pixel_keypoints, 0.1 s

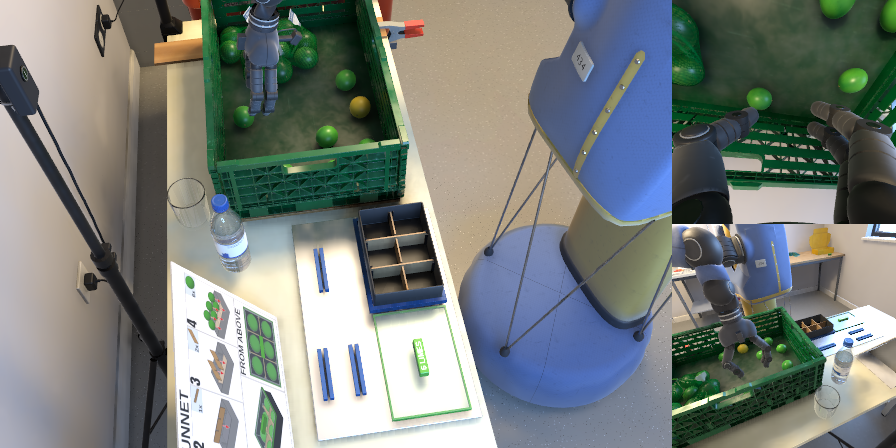R -176 -285 1529, -17 65 74, 27 76 -59, 68, tips 0 -46 177, 15 45 178, -15 44 178. Camera 1250, -3 -56 -83

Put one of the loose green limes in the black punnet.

R414239526406284526414326524t500499500i500501499m500501500
